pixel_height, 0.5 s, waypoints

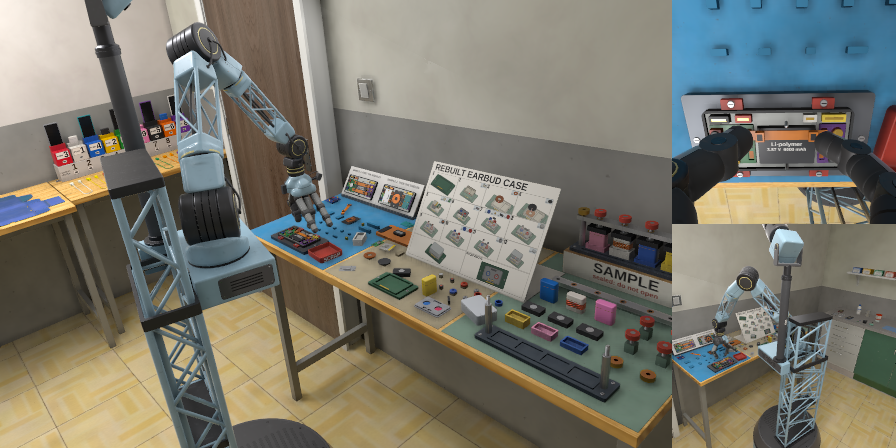R -210 774 1806, 0 100 1, 57 1 -82, 53, tips 0 -39 176, 30 125 157, 0 37 178, -30 125 157. Camera 851, -5 41 91, 99 12 0

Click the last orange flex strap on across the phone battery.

R327199089499567501499t500501500i500501500m500499500r500500500
